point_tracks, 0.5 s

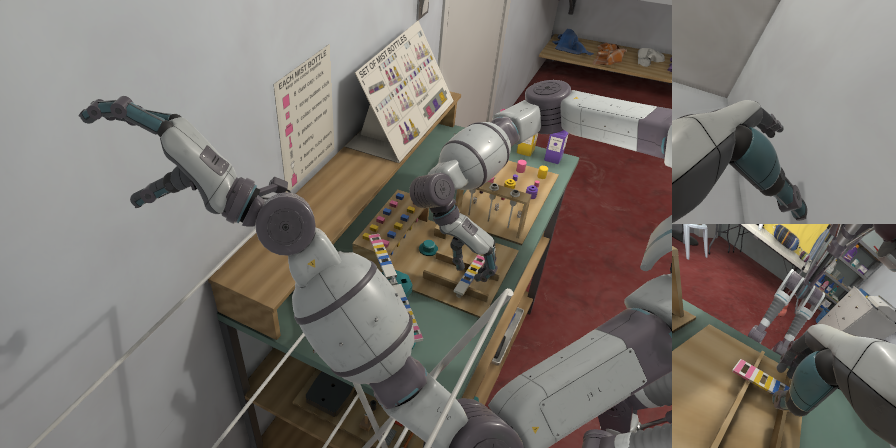R 348 115 1510, 4 76 65, 84 33 -44, 33, tips 21 31 153, 34 84 155, 9 85 155. L -302 -95 824, -96 6 27, 20 80 56, 119, tips 21 14 152, 30 -130 154, 6 -130 154. Camera 1158, -4 -76 -65
0: (474.9, 232.7, 1.431)
1: (460.1, 263.7, 1.521)
2: (479.3, 271.1, 1.498)
3: (0.021, 0.031, 0.153)
4: (0.034, 0.084, 0.155)
5: (0.009, 0.085, 0.155)
10: (197.2, 148.2, 0.792)
11: (139.9, 196.7, 0.863)
12: (99.6, 111.0, 0.785)
13: (0.021, 0.014, 0.152)
14: (0.030, -0.130, 0.154)
15: (0.006, -0.130, 0.154)

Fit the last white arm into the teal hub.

0: (473.1, 238.5, 1.454)
1: (458.6, 268.7, 1.544)
2: (477.4, 276.1, 1.521)
5: (0.009, 0.084, 0.155)
10: (197.3, 147.9, 0.792)
11: (140.0, 196.5, 0.863)
12: (99.7, 110.8, 0.785)
